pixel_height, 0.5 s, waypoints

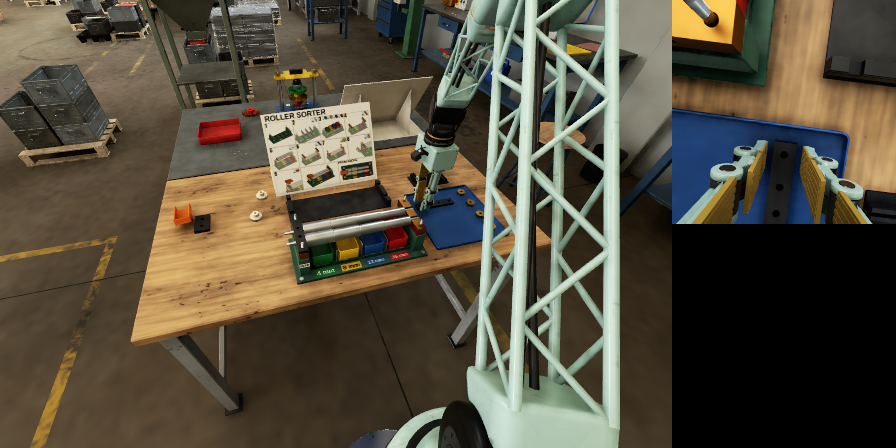R 315 697 819, 0 100 -1, -25 1 97, 41. Base. Head -15 45. Camera 738, 0 71 71, 100 0 0

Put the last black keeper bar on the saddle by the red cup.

R421202029501500500477 E500500
